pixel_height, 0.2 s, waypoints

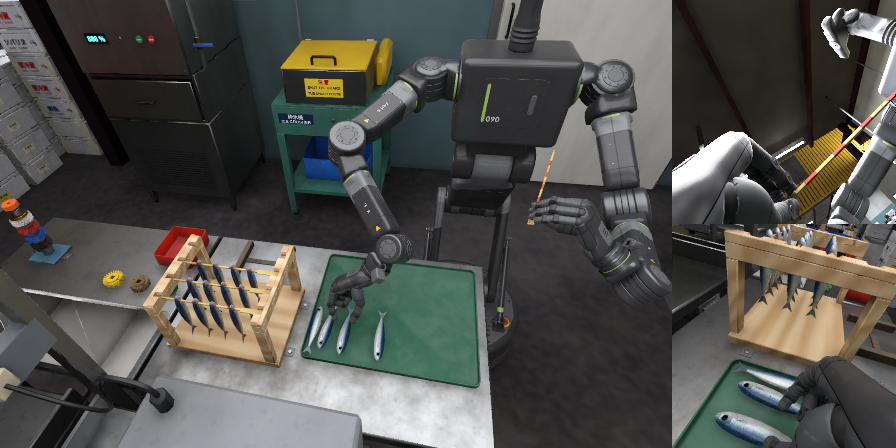R -34 825 547, -12 90 -41, -96 0 27, 16, tips 15 25 124, 15 69 126, 6 43 74, -10 40 66, -21 39 59. L 377 545 597, -80 18 58, 6 98 -21, 0, tips 15 -39 124, 21 -54 126, 4 -50 125, -13 -46 121, -27 -49 109. Base. Camera 876, -4 68 73, 100 7 0

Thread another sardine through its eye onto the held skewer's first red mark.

R343316050501500500501t500500500i499500500m500500499r500500499l500500500 L537210331500500500501t499484494i500510496m500504498r501503499l500500500 B500500500
